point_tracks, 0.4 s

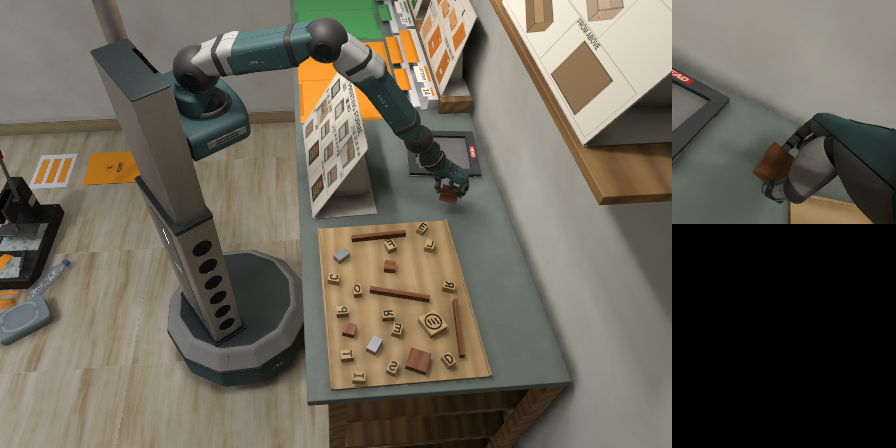R 334 -94 1507, 2 55 83, 96 22 -17, 30, tips 15 16 124, 15 77 125, 6 44 66. Base. Camera 1172, 0 -63 -77
0: (456.2, 164.3, 1.407)
1: (440.7, 189.1, 1.512)
2: (457.6, 192.6, 1.503)
3: (0.015, 0.016, 0.124)
4: (0.015, 0.077, 0.125)
5: (0.006, 0.044, 0.066)
base: (0.000, 0.000, 0.000)

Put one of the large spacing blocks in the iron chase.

0: (463.9, 137.3, 1.476)
1: (450.4, 163.8, 1.577)
2: (461.8, 164.8, 1.575)
3: (0.014, 0.022, 0.124)
4: (0.015, 0.071, 0.124)
